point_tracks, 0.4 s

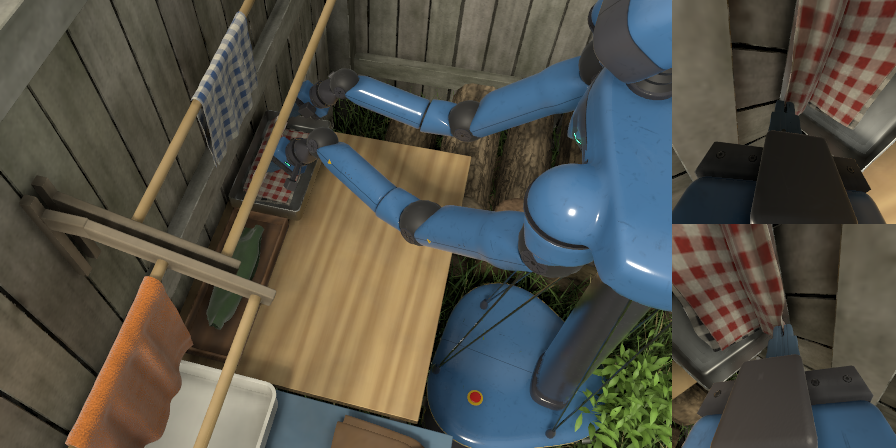R -131 -307 1737, -69 19 70, -67 -54 -51, 2. L -186 -148 1639, -69 18 70, 66 54 52, 2. Base. Camera 1423, -5 -53 -85
0: (316.4, 96.5, 1.653)
1: (290.0, 113.4, 1.743)
2: (284.2, 108.3, 1.731)
10: (293.2, 153.7, 1.556)
11: (266.1, 168.2, 1.645)
12: (260.1, 163.3, 1.633)
base: (0.000, 0.000, 0.000)

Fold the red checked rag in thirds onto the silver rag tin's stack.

0: (319.5, 98.0, 1.654)
1: (296.2, 117.3, 1.748)
2: (290.2, 112.6, 1.738)
10: (296.5, 155.4, 1.556)
11: (272.7, 172.1, 1.650)
12: (266.7, 167.8, 1.641)
